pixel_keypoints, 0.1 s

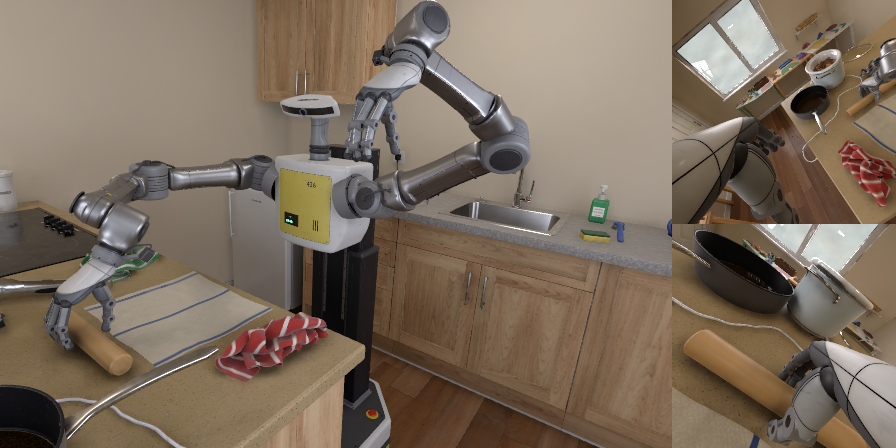R -506 223 812, -4 96 28, -61 20 -76, 54, tips 13 15 134, 25 88 136, 6 83 135, -11 84 131. L 66 -129 689, -4 96 28, 61 -20 76, 104, tips 9 10 133, 25 -112 135, 6 -113 135, -11 -113 131. Base. Camera 1400, 4 -96 -28

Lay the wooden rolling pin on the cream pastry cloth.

R244581500270651496234672504t501504500i500496500m500495500r500495500 L541277500 B500500500
